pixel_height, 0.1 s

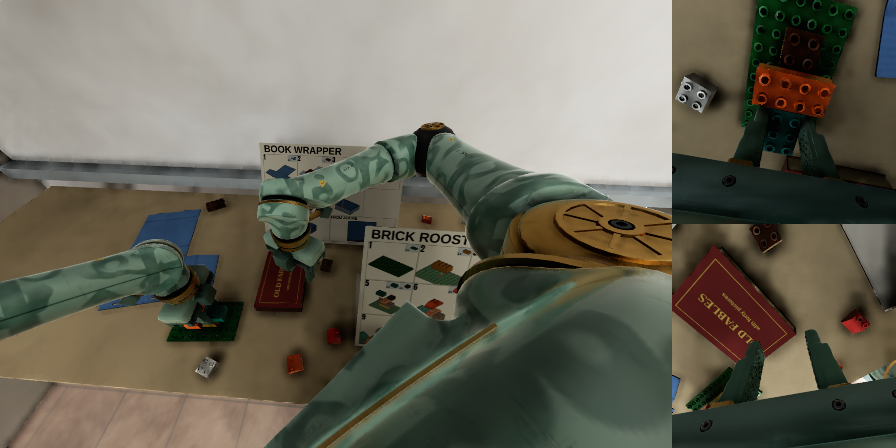R -80 451 255, 0 100 0, 87 0 -49, 42. L -296 528 192, 1 100 0, 0 0 100, 30. Base. Head -41 49. Camera 593, 0 75 66, 100 0 0

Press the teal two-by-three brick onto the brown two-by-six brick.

R300270143 L208311065500500500470
